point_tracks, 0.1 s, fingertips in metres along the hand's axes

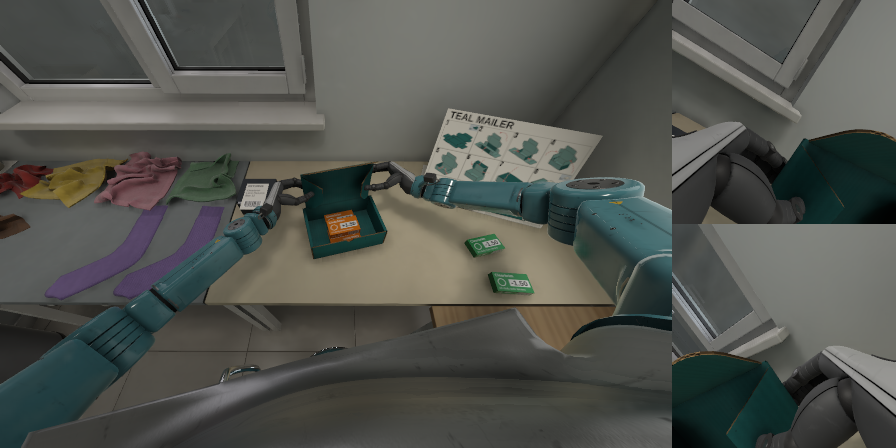R 93 -132 673, -96 23 15, -11 -84 54, 31, tips 15 20 125, 21 65 126, 4 66 126. L -80 -96 648, 89 -17 43, 39 78 -50, 17, tips 15 -33 123, 21 -64 124, 4 -66 124. Base. Head -13 56. Camera 645, 0 -56 -83
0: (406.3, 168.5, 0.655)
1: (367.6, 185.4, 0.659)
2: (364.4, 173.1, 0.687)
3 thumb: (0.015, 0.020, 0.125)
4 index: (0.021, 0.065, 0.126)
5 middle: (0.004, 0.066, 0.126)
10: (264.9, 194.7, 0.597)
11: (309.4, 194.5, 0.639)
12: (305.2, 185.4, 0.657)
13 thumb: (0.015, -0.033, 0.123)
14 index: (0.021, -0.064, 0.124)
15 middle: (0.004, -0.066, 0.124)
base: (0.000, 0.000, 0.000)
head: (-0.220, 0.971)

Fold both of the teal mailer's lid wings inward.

0: (405.0, 167.9, 0.656)
1: (366.0, 183.2, 0.664)
2: (363.7, 173.9, 0.685)
3 thumb: (0.016, 0.031, 0.123)
4 index: (0.021, 0.064, 0.124)
5 middle: (0.004, 0.067, 0.124)
10: (265.5, 193.9, 0.599)
11: (308.9, 191.5, 0.645)
12: (306.6, 186.7, 0.655)
13 thumb: (0.016, -0.040, 0.121)
14 index: (0.021, -0.056, 0.123)
15 middle: (0.004, -0.062, 0.124)
